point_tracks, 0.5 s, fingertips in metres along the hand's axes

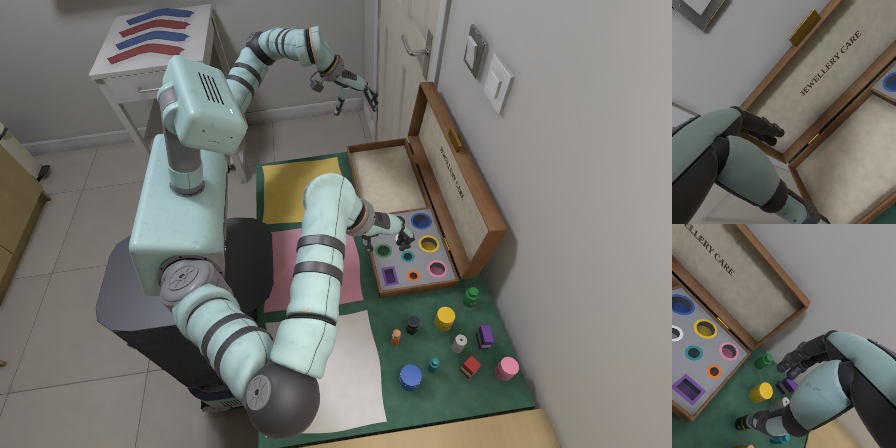R 94 42 746, 6 60 80, 99 -15 3, 47, tips 13 13 105, 18 71 106, 3 74 105. L 52 -300 998, 7 60 80, -99 15 -3, 81, tips 13 10 103, 18 -89 104, 3 -90 105. Base. Camera 883, -7 -60 -80
0: (385.5, 205.6, 0.650)
1: (366.0, 247.0, 0.745)
2: (399.9, 242.0, 0.747)
3 thumb: (0.013, 0.013, 0.105)
4 index: (0.018, 0.071, 0.106)
5 middle: (0.003, 0.074, 0.105)
10: (353.6, 66.1, 0.902)
11: (335.8, 111.2, 0.997)
12: (373.7, 106.0, 0.999)
13 thumb: (0.013, 0.010, 0.103)
14 index: (0.018, -0.089, 0.104)
15 middle: (0.003, -0.090, 0.105)
base: (0.000, 0.000, 0.000)

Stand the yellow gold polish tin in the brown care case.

0: (391.3, 213.0, 0.658)
1: (368.0, 253.6, 0.753)
2: (408.6, 247.5, 0.755)
3 thumb: (0.013, 0.002, 0.105)
4 index: (0.018, 0.077, 0.106)
5 middle: (0.003, 0.077, 0.105)
10: (353.5, 66.1, 0.902)
11: (335.8, 111.2, 0.997)
12: (373.7, 105.9, 1.000)
